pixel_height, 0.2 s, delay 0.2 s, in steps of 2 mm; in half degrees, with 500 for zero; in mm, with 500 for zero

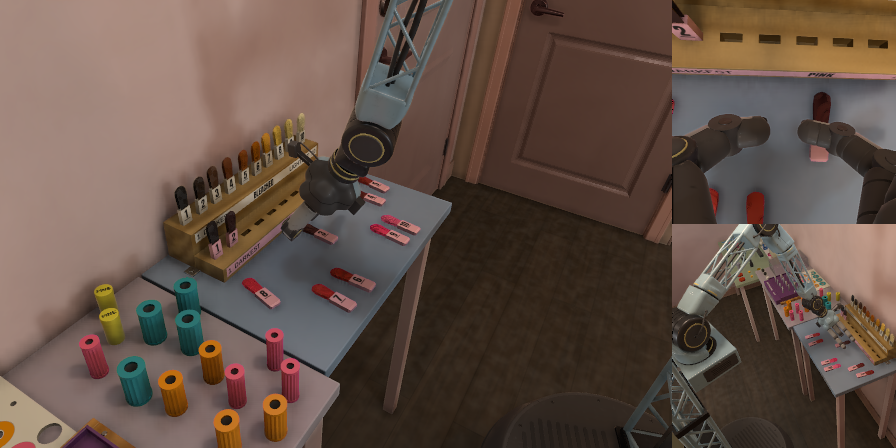R -34 604 804, -39 87 29, 54 -4 84, 23, tips 0 -24 158, 30 124 157, 0 22 160, -30 125 157. Camera 1464, 3 60 80, 100 -5 0

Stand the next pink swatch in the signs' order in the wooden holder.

R314221422479502469501t500500500i500500500m500500500r500500500
